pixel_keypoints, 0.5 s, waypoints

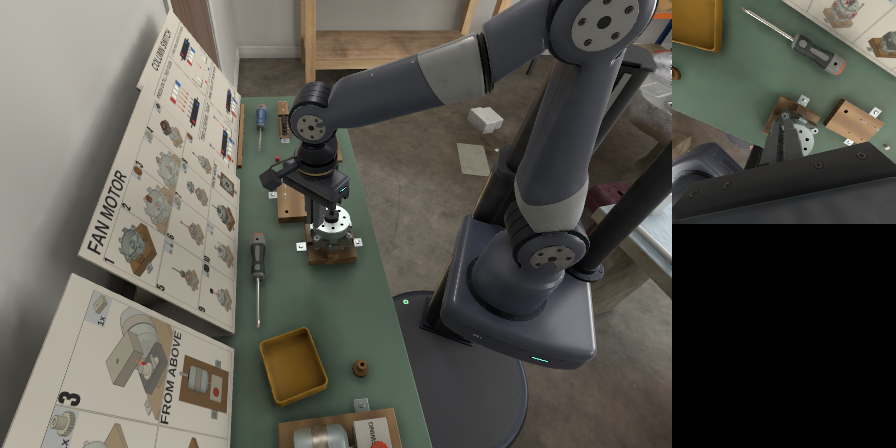R -39 -11 703, -5 67 74, -80 -47 38, 5. Base. Camera 652, 5 -66 -75

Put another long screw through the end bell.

R479423509483498510474491507 B500500500
